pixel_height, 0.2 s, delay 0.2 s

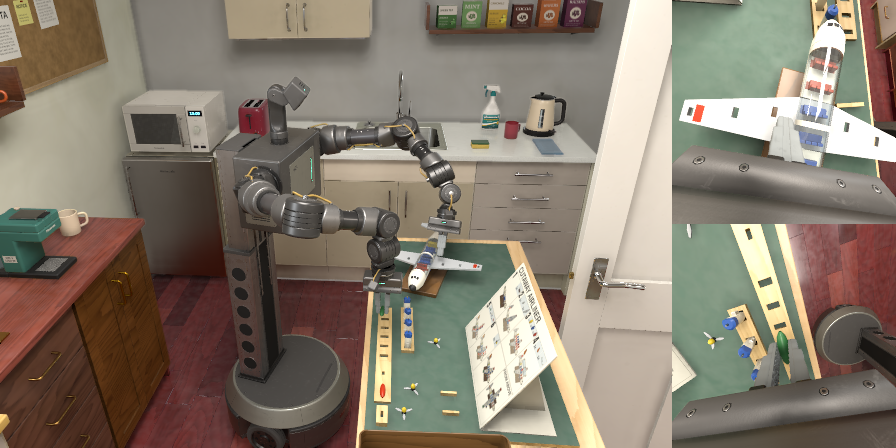R 116 958 1286, 0 100 -1, -98 0 17, 14. L 345 957 1605, -17 88 -43, -93 0 37, 0. Base. Camera 1080, -1 46 89, 100 2 0

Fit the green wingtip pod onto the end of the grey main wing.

R381280144500506500494 L439252122 B500500500
